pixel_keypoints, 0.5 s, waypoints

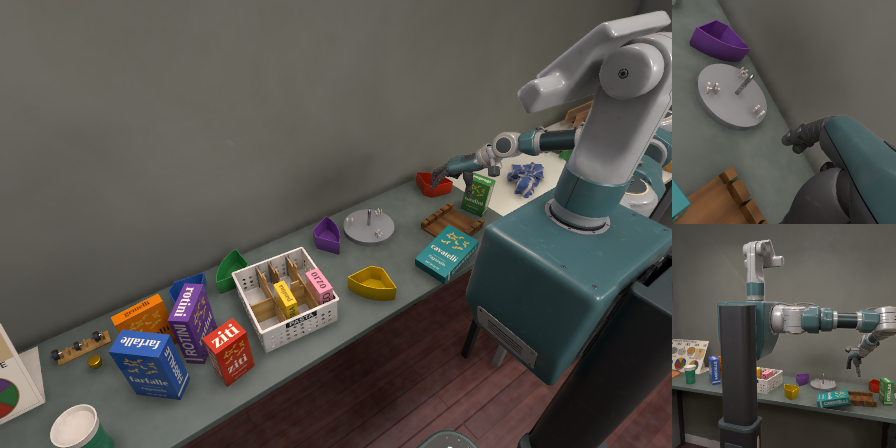R 360 -108 1274, -6 68 73, -92 -32 22, 96, tips 15 -10 124, 24 104 125, 6 105 126, -10 40 66, -21 39 60. Base. Camera 921, -1 -76 -65

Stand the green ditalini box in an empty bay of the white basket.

R655374585663431562629413583t500500500i500500500m500500500r500500500l501500500 B500500500
